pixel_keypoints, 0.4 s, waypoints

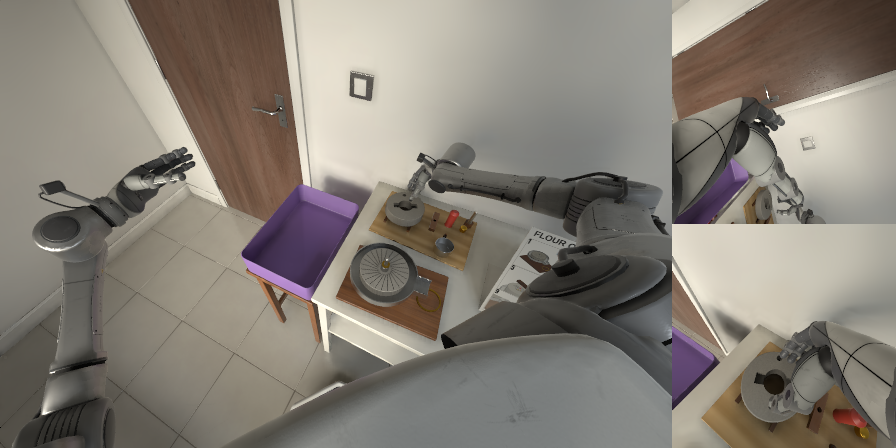R 274 -119 940, -38 65 66, 27 -61 75, 64, tips 12 11 134, 24 91 135, 7 91 135, -11 91 132. L -340 -132 569, 90 -42 11, 34 53 -77, 104, tips 9 10 133, 25 -112 135, 7 -113 135, -11 -113 131. Camera 815, 0 -61 -79

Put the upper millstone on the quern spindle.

R596412572573454567578442563t500500500i500500500m500500500r500500500 L291442501341425500348395500
